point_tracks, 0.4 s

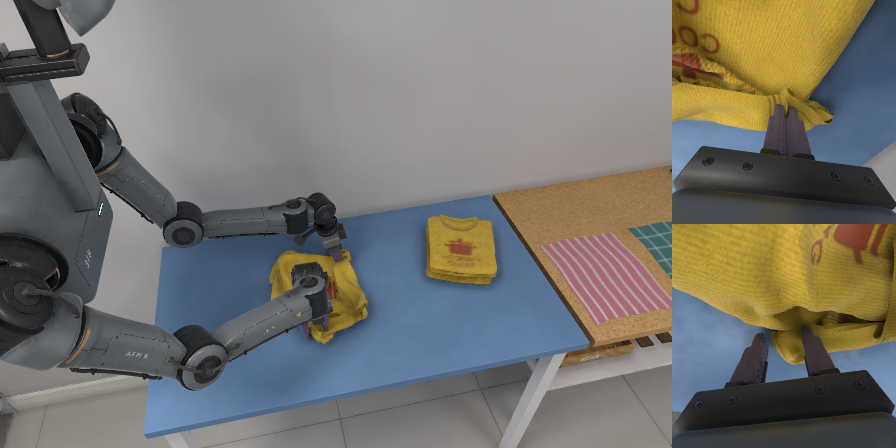R -57 280 1278, 5 73 68, 90 -33 29, 44. L 5 98 1455, 24 68 70, -19 -67 72, 4. Base. Camera 1895, -4 -73 -68
0: (309.9, 299.6, 1.196)
1: (302.8, 332.2, 1.268)
2: (324.6, 322.8, 1.287)
10: (327.0, 228.7, 1.372)
11: (336.0, 252.3, 1.464)
12: (337.5, 257.9, 1.447)
base: (0.000, 0.000, 0.000)

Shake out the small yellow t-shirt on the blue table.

0: (310.4, 300.3, 1.199)
1: (304.1, 332.4, 1.272)
2: (323.6, 324.0, 1.289)
10: (326.9, 228.8, 1.372)
11: (336.0, 252.7, 1.463)
12: (337.3, 257.6, 1.448)
